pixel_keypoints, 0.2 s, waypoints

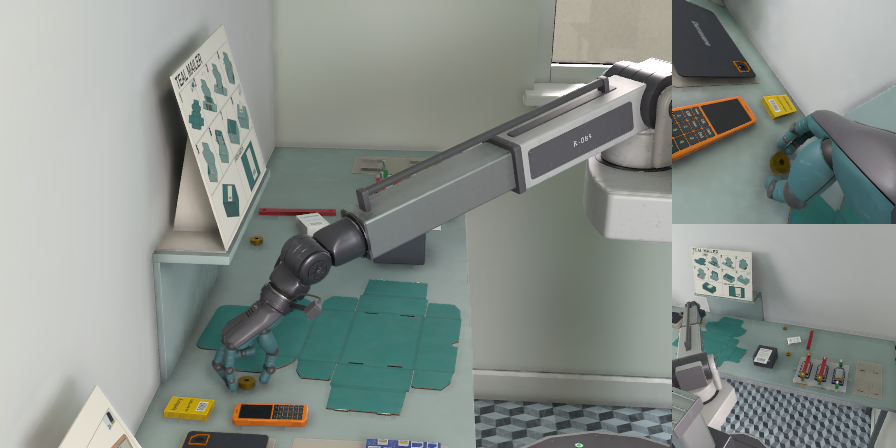R -151 264 1854, 0 93 37, -94 12 -31, 42, tips 15 19 122, 24 76 123, 6 76 123, -9 31 78, -18 32 70. Base. Camera 941, 0 -93 -37

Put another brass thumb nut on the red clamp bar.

R409635500426725500394733500t500503500i500497500m500496500r500500500l500500501 B500500500
